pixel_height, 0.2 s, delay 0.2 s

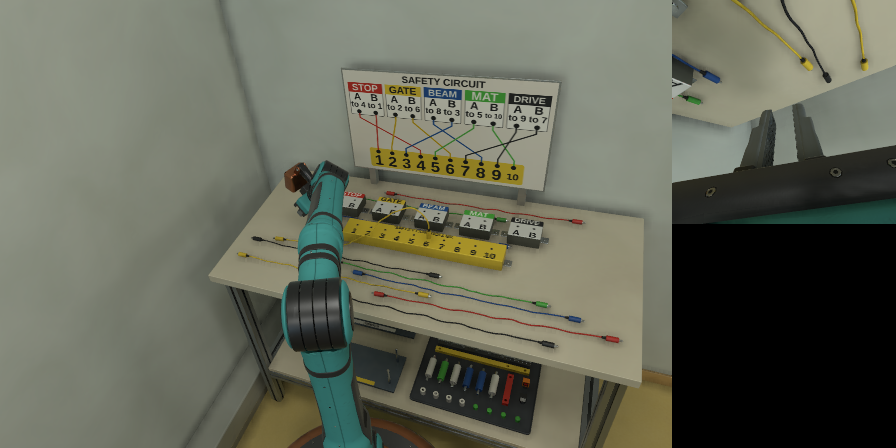R -232 1000 1224, -46 77 44, -69 0 -72, 20. Base. Camera 1150, -9 66 75, 99 14 0

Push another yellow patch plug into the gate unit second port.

R301226074510457517500 B500500500
